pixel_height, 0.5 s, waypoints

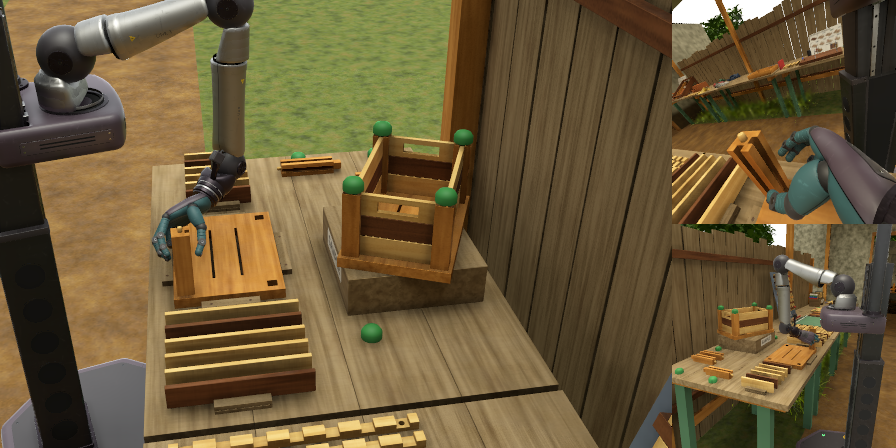R -308 877 1371, 15 57 -81, -98 -1 -20, 48, tips 15 15 124, 24 79 125, 7 78 125, -10 40 66, -22 39 60. Base. Camera 977, 0 51 86, 100 -1 0

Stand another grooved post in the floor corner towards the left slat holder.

R227199116537549474500t500501500i500500500m500501500r500500499l500500500 B500500500
